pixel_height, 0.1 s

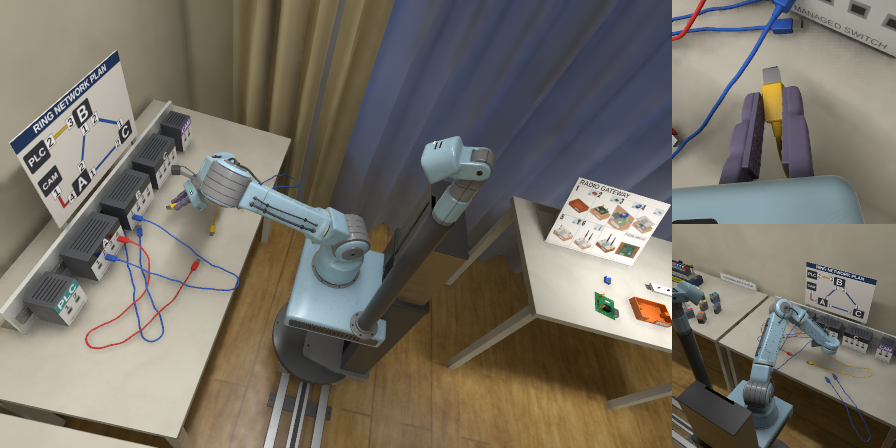R -301 1003 792, -70 57 -43, -51 2 86, 15. Base. Camera 1105, 18 77 61, 97 -22 0

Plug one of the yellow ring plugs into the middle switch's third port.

R173201101499518501485 B500500500
